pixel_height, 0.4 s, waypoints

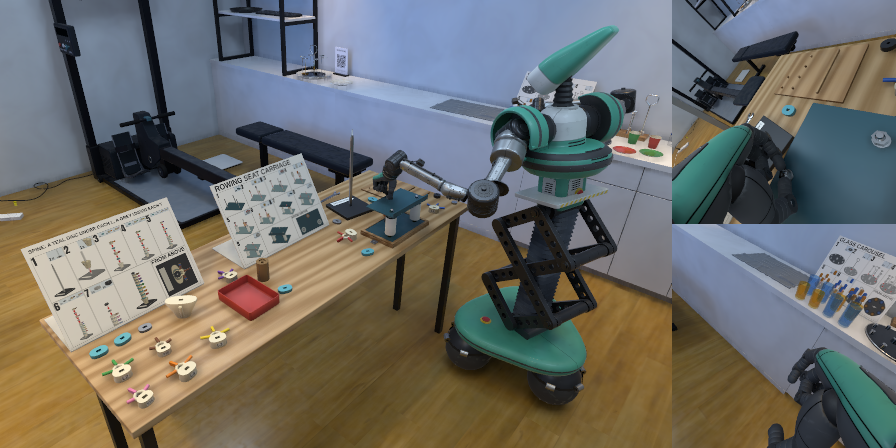R 883 770 2270, -32 94 13, 36 -1 93, 34, tips 16 13 110, 15 80 110, 6 44 74, -10 40 66, -21 39 60. L 204 818 1648, 1 100 -2, 25 -2 -97, 1, tips 18 -36 105, 19 -60 107, 6 -43 70, -10 -40 62, -21 -39 56. Base. Camera 940, 0 49 87, 100 -1 0

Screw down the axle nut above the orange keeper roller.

R512134169500500500501t500500500i500500500m500500500r500500499l500500499 L386197121501553500501t500501500i499499500m500500501r500500501l500500501 B500500500
